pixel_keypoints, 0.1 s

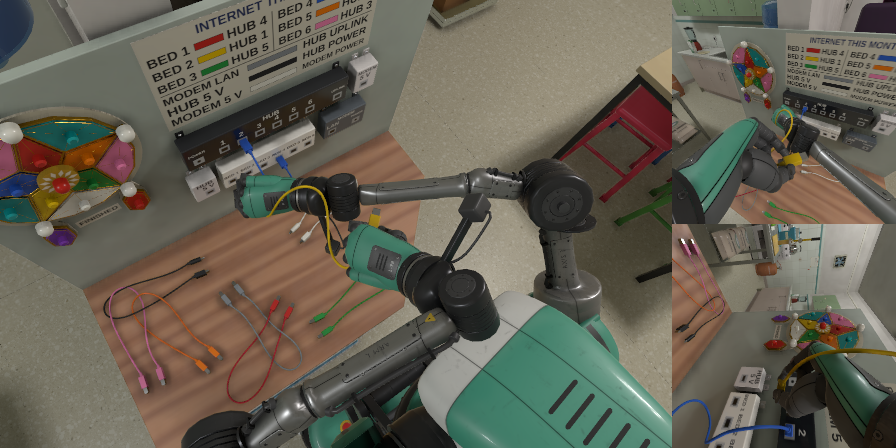R -174 -62 835, -51 -33 79, -85 31 -42, 3, tips 15 33 124, 16 58 125, 6 45 62, -11 43 56, -22 42 51. L 56 8 648, 5 -20 98, 97 25 0, 3, tips 16 -34 124, 16 -60 125, 6 -45 63, -10 -43 55, -22 -42 51. Base. Camera 1099, 9 -39 -92

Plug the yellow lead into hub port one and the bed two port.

R428462515406422501398426504t504528488i505472486m500500500r500500500l501500500 L516563573514531561502529559t502482494i503517493m500500500r500500500l501500501
